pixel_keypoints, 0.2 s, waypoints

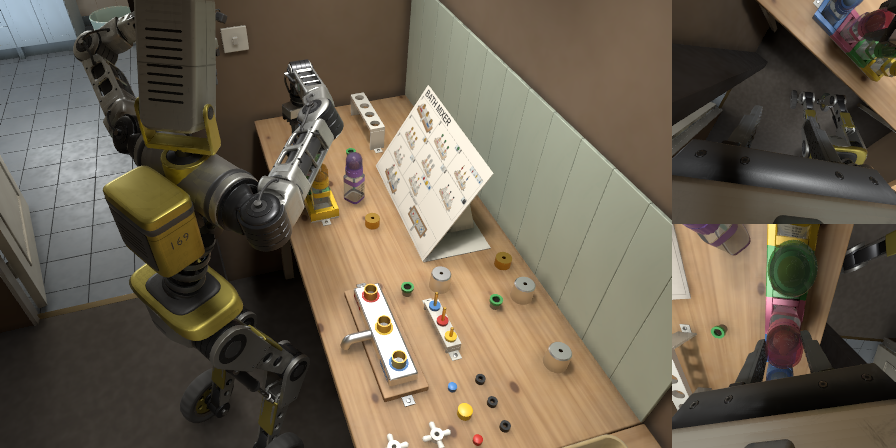R -89 -253 1605, 2 72 70, -82 41 -39, 47. L -349 -399 1486, 2 72 69, 64 52 -57, 60. Base. Camera 1076, -3 -72 -69

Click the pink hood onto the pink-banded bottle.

R466319503476368502461377504 L362215500 B500500500
